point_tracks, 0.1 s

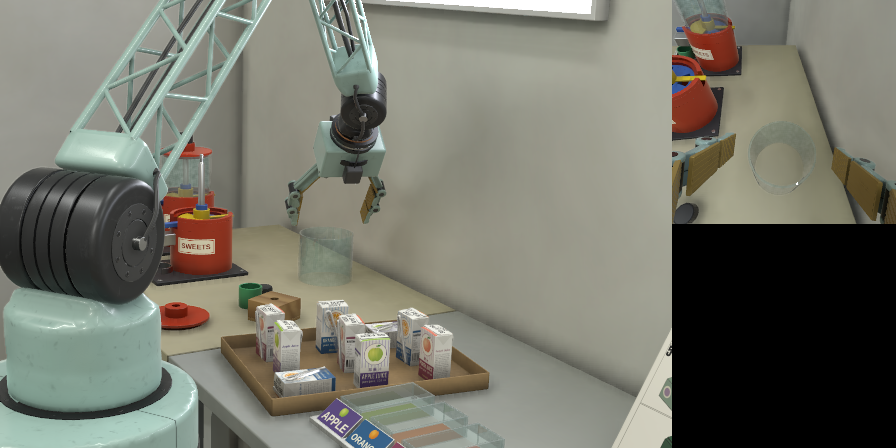R -13 -19 2158, -19 62 76, 97 -3 26, 140. Base. Camera 625, 3 -97 -23
0: (340.0, 176.0, 2.066)
1: (291.2, 214.9, 2.137)
2: (365.9, 213.0, 2.179)
base: (0.000, 0.000, 0.000)

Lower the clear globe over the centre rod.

0: (339.5, 176.1, 2.067)
1: (291.0, 215.4, 2.138)
2: (365.6, 213.2, 2.179)
